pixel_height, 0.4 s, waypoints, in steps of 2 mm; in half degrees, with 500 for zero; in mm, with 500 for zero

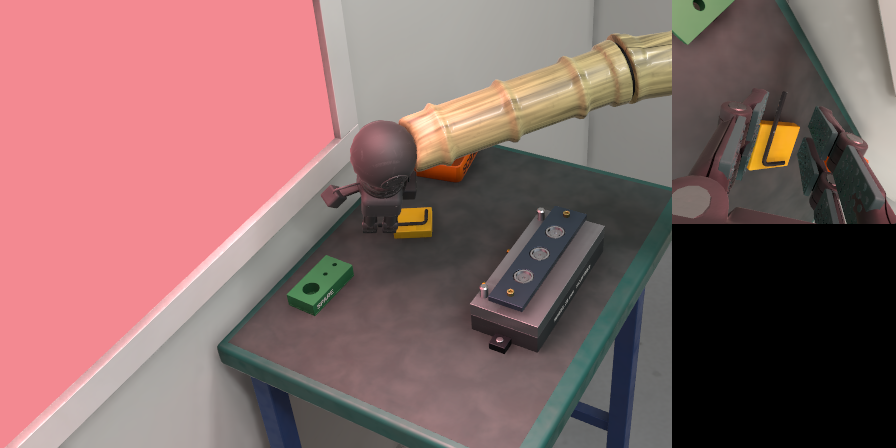R -50 872 1110, -9 83 55, 7 -55 83, 39. Camera 1746, -8 62 78, 99 13 0

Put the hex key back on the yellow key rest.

R397175477500501500526
